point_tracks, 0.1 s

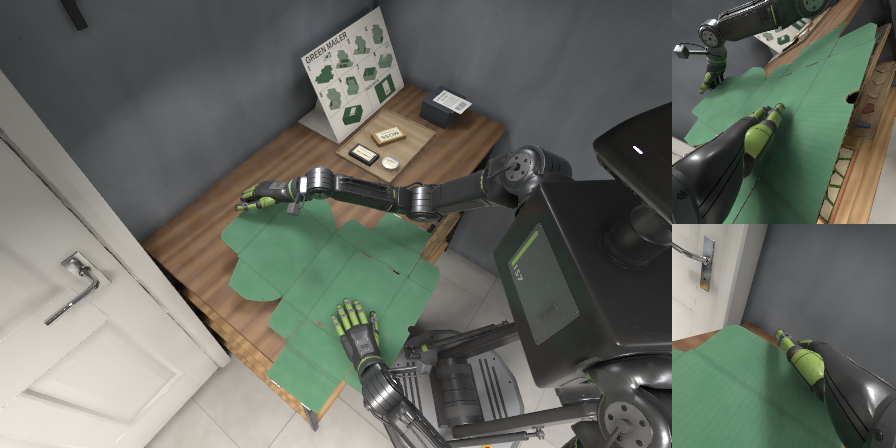R -212 -23 1037, -40 62 67, -86 -51 -5, 0, tips 65 96 80, 22 68 98, 5 70 104, -13 65 98, -30 58 85. L 63 300 949, -8 37 93, 26 90 -34, 31, tips 56 -104 74, 27 -144 96, 4 -155 99, -18 -145 97, -40 -123 85. Base. Camera 1770, 0 -58 -82
0: (270.6, 184.7, 0.957)
1: (261.2, 216.5, 1.038)
2: (254.9, 212.8, 1.037)
3: (0.065, 0.096, 0.080)
4: (0.022, 0.068, 0.098)
5: (0.005, 0.070, 0.104)
6: (-0.013, 0.065, 0.098)
7: (-0.030, 0.058, 0.085)
10: (367.4, 337.9, 0.837)
11: (362.9, 352.4, 0.940)
12: (357.1, 331.9, 0.957)
13: (0.056, -0.104, 0.074)
14: (0.027, -0.144, 0.096)
15: (0.004, -0.155, 0.099)
16: (-0.018, -0.145, 0.097)
17: (-0.040, -0.123, 0.085)
base: (0.000, 0.000, 0.000)

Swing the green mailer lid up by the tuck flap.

0: (275.9, 179.5, 0.922)
1: (265.9, 212.8, 1.003)
2: (259.3, 208.9, 1.002)
3: (0.064, 0.096, 0.080)
4: (0.023, 0.068, 0.097)
5: (0.005, 0.070, 0.103)
7: (-0.031, 0.059, 0.084)
10: (366.9, 338.4, 0.847)
11: (362.9, 352.3, 0.948)
12: (358.7, 338.1, 0.962)
14: (0.026, -0.141, 0.099)
15: (0.003, -0.145, 0.108)
16: (-0.018, -0.141, 0.101)
